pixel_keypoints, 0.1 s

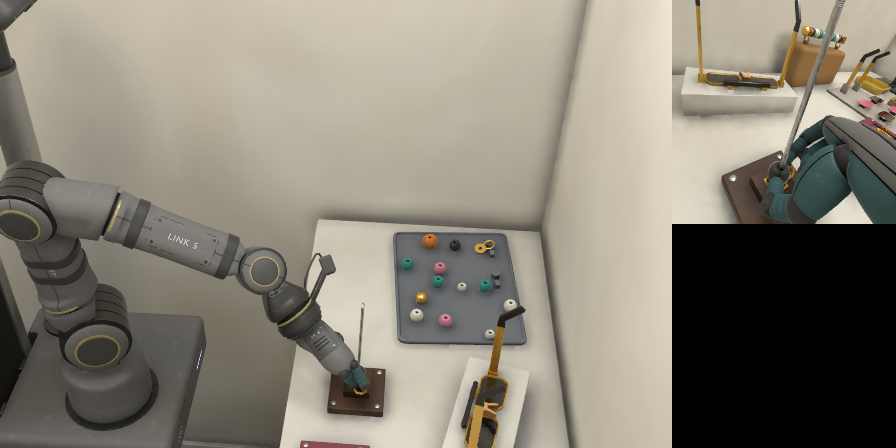R 33 218 1235, 42 54 73, 44 58 -69, 8, tips 14 23 91, 15 51 92, 6 38 53. Base. Camera 1824, 0 -76 -65

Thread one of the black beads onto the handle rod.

R486672503520719500526734505t500503497i501493497m500500500 B500500500
